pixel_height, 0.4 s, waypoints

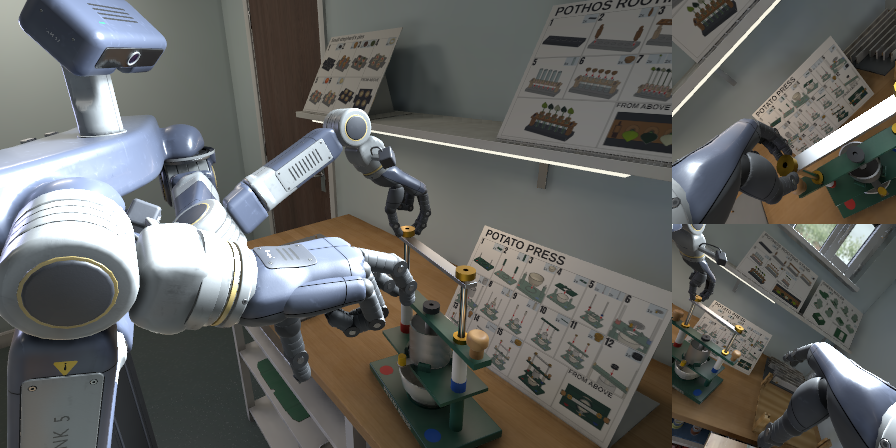R 1 235 328, 35 90 26, 81 -43 39, 96, tips 15 -12 123, 24 105 124, 7 106 126, -10 40 66, -21 39 60. L 122 320 770, -1 100 -1, -94 -1 -35, 23, tips 18 -29 124, 24 -67 125, 6 -68 125, -10 -40 61, -21 -40 55. Base. Camera 675, -2 37 93, 100 6 0

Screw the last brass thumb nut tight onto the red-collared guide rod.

R351328440500500500499t500500500i500500500m500500500r500500499l500500500 L406228353500600499485t496492498i500504499m500505499r500500497l500499497 B500500500
